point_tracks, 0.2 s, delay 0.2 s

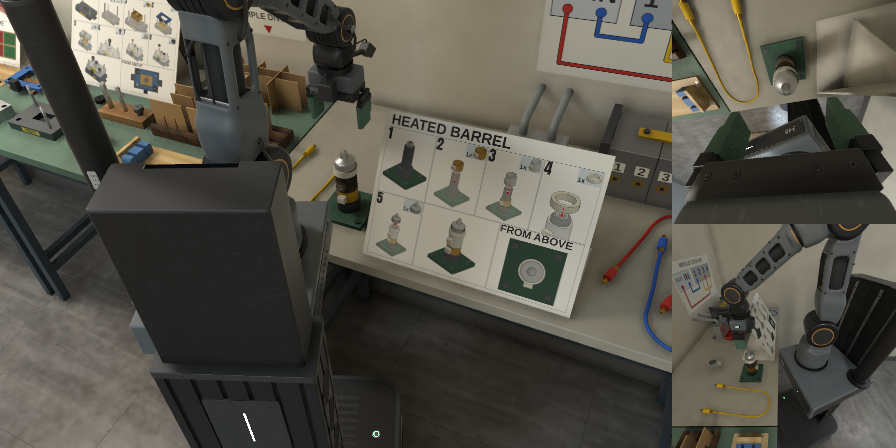R 9 -219 1246, 10 72 68, 88 26 -40, 94. Base. Camera 1769, -10 -72 -69
0: (333.3, 58.8, 1.164)
1: (314.7, 107.8, 1.269)
2: (365.0, 118.7, 1.223)
base: (0.000, 0.000, 0.000)

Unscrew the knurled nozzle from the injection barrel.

0: (334.0, 66.2, 1.174)
1: (328.3, 110.8, 1.283)
2: (352.1, 129.0, 1.228)
